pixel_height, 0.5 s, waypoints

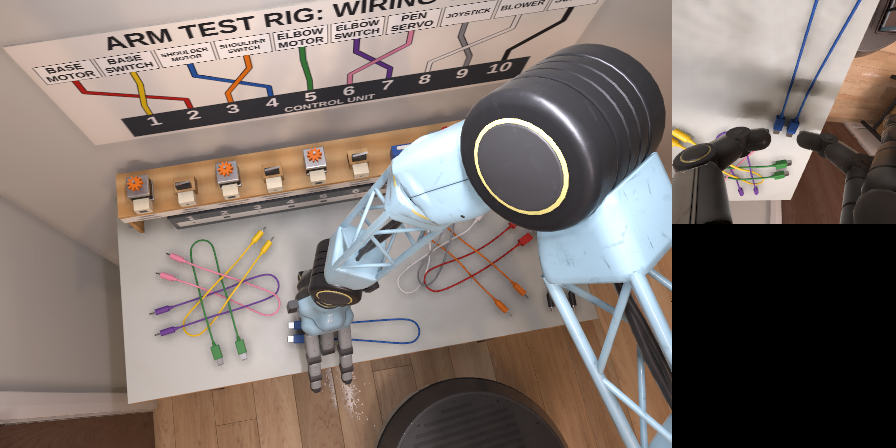R -41 1089 142, -17 98 -13, 28 -8 -96, 31, tips 0 -28 158, 30 125 157, 0 26 161, -30 124 157. Base. Camera 1157, 0 96 30, 100 0 0

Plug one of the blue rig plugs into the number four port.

R312320043500498500501t500500500i500499501m500500500r500500500 B500500500
